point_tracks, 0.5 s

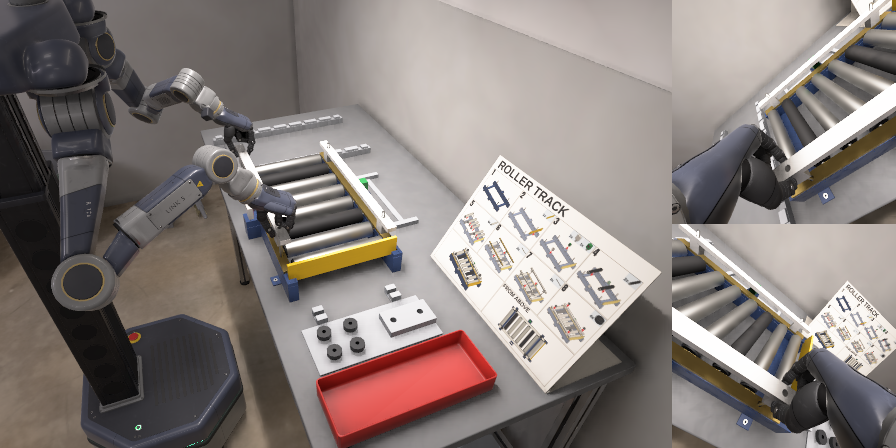R -127 15 1043, 1 79 61, 93 -23 28, 8, tips 16 31 124, 16 63 125, 7 45 62, -10 43 56, -22 42 51. L -270 -208 1331, 0 79 62, -93 22 -29, 9, tips 15 -30 124, 15 -63 125, 7 -45 63, -10 -43 56, -22 -42 51. Base. Camera 794, -1 -79 -61
0: (274.0, 185.2, 0.970)
1: (272.7, 231.3, 1.039)
2: (284.7, 228.4, 1.047)
3: (0.016, 0.031, 0.124)
4: (0.016, 0.063, 0.125)
5: (0.007, 0.045, 0.062)
6: (-0.010, 0.043, 0.056)
7: (-0.022, 0.042, 0.051)
10: (236.0, 112.3, 1.257)
11: (236.4, 152.0, 1.327)
12: (246.4, 150.2, 1.335)
13: (0.015, -0.030, 0.124)
14: (0.015, -0.063, 0.125)
15: (0.007, -0.045, 0.063)
16: (-0.010, -0.043, 0.056)
17: (-0.022, -0.042, 0.051)
base: (0.000, 0.000, 0.000)

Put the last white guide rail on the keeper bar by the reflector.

0: (272.9, 185.5, 0.969)
1: (273.4, 231.1, 1.040)
2: (281.9, 229.1, 1.045)
3: (0.019, 0.050, 0.117)
4: (0.019, 0.043, 0.118)
5: (0.007, 0.045, 0.063)
10: (235.7, 112.7, 1.256)
11: (237.6, 152.1, 1.327)
12: (244.5, 150.9, 1.333)
13: (0.019, -0.051, 0.117)
14: (0.019, -0.042, 0.118)
16: (-0.010, -0.043, 0.055)
17: (-0.021, -0.041, 0.052)
